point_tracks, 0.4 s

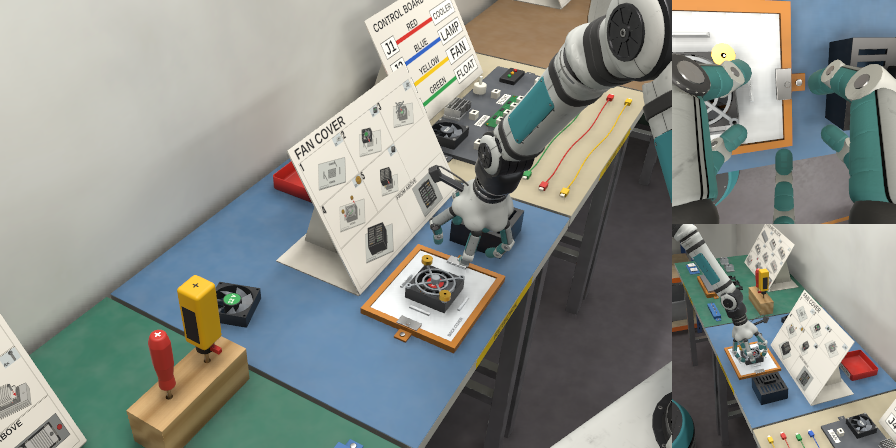R 243 26 1355, -9 55 83, 100 1 10, 80, tips 0 -54 147, 42 -14 147, 26 36 147, -26 37 147, -42 -14 147. Base. Camera 922, -1 -80 -59
0: (484.3, 199.4, 1.255)
1: (440.9, 237.1, 1.350)
2: (494.4, 237.6, 1.359)
3: (0.000, -0.054, 0.147)
4: (0.042, -0.014, 0.147)
5: (0.026, 0.036, 0.147)
6: (-0.026, 0.037, 0.147)
7: (-0.042, -0.014, 0.147)
base: (0.000, 0.000, 0.000)

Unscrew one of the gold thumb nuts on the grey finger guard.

0: (473.3, 214.8, 1.223)
1: (439.8, 252.3, 1.320)
2: (476.2, 260.2, 1.316)
3: (0.000, -0.037, 0.147)
4: (0.025, -0.008, 0.147)
5: (0.016, 0.022, 0.147)
6: (-0.015, 0.021, 0.147)
7: (-0.026, -0.008, 0.147)
